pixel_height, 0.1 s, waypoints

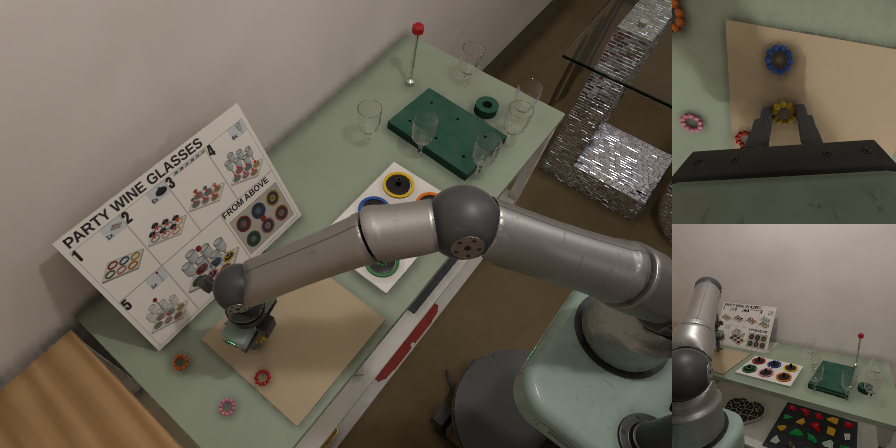R -161 945 329, 0 100 0, 44 0 90, 31. Camera 976, -1 85 53, 100 1 0

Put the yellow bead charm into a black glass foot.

R278301069500498499491
